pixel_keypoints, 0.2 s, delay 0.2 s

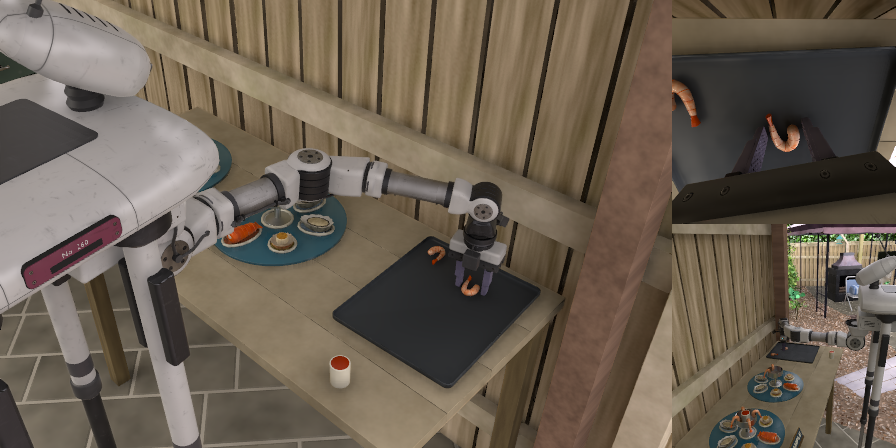R 301 133 1556, 0 80 61, 86 30 -40, 49. Base. Camera 1051, 0 -80 -60

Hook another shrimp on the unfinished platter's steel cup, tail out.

R641518495621574495650590495 B500500500
